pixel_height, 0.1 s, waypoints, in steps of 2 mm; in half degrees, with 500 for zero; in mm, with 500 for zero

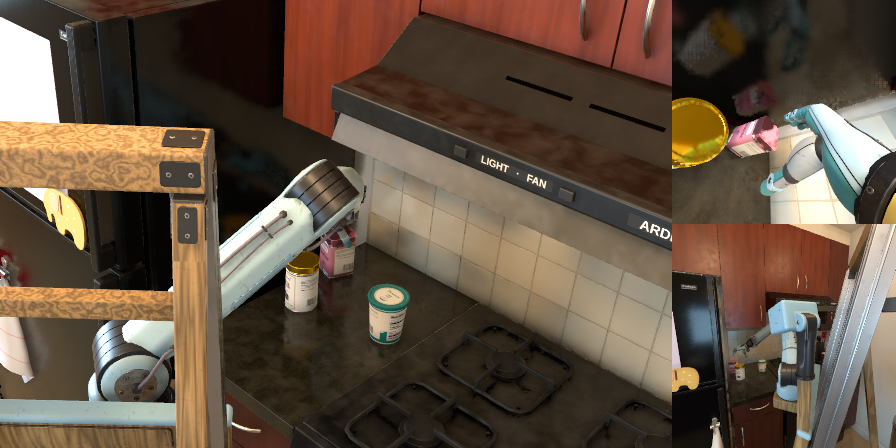R 57 1030 1757, 28 88 38, -42 -25 87, 96, tips 15 -12 123, 21 106 124, 4 106 125, -12 106 122, -28 105 102. Camera 2127, 3 50 86, 100 -5 0

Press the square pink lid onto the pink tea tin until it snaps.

done
